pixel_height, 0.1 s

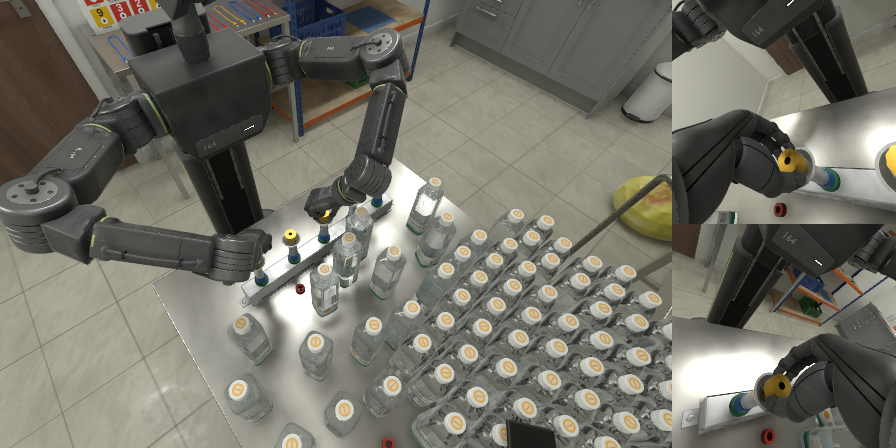R -167 655 359, 0 100 -1, 3 1 100, 21, tips 13 22 104, 20 56 105, 5 56 106, -9 35 47, -18 35 43. L -14 657 484, 0 100 0, 97 0 -24, 22, tips 17 -21 105, 21 -57 105, 5 -55 105, -8 -36 47, -18 -35 43. Base. Camera 823, 2 82 57, 100 -3 0

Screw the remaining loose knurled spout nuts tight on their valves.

R253257168500500500485t500509498i499496499m500495498r500500500l500500500 L323214165501448500503t499501500i500499500m500498500r500501499l500500500 B500500500
